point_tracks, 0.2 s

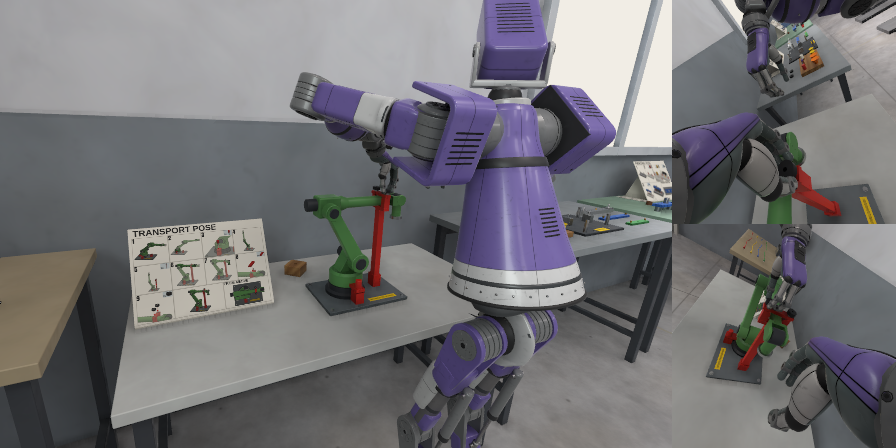R 376 -148 1314, 0 96 29, -100 0 -1, 41, tips 15 19 124, 24 75 125, 6 75 126, -10 40 66. L 177 -121 1204, -4 96 28, -69 18 -71, 20, tips 16 -29 124, 24 -64 126, 6 -65 125, -10 -42 56. Base. Camera 614, 4 -96 -29
0: (437.1, 151.8, 1.279)
1: (442.3, 184.0, 1.314)
2: (426.3, 184.0, 1.314)
3: (0.015, 0.019, 0.124)
4: (0.024, 0.075, 0.125)
5: (0.006, 0.075, 0.126)
6: (-0.010, 0.040, 0.066)
10: (388.9, 153.2, 1.170)
11: (382.4, 188.9, 1.190)
12: (389.2, 187.6, 1.219)
13: (0.016, -0.029, 0.124)
14: (0.024, -0.064, 0.126)
15: (0.006, -0.065, 0.125)
16: (-0.010, -0.042, 0.056)
base: (0.000, 0.000, 0.000)

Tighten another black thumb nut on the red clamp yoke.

0: (437.0, 151.9, 1.279)
1: (442.3, 184.1, 1.314)
2: (426.2, 184.1, 1.314)
6: (-0.010, 0.041, 0.065)
10: (388.6, 153.2, 1.170)
11: (382.4, 188.4, 1.199)
12: (388.5, 188.1, 1.211)
13: (0.016, -0.045, 0.120)
14: (0.023, -0.057, 0.123)
15: (0.006, -0.058, 0.123)
